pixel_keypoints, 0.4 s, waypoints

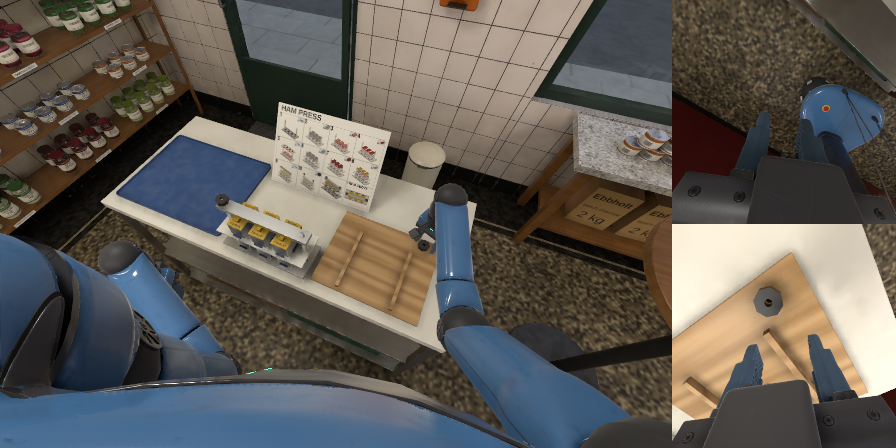R 283 59 893, 0 55 84, 68 62 -40, 50. L -449 193 782, 0 54 84, 100 -3 3, 30. Base. Camera 1744, 0 -55 -84

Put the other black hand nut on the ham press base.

R596500594578519582595538586 L313578501 B500500500
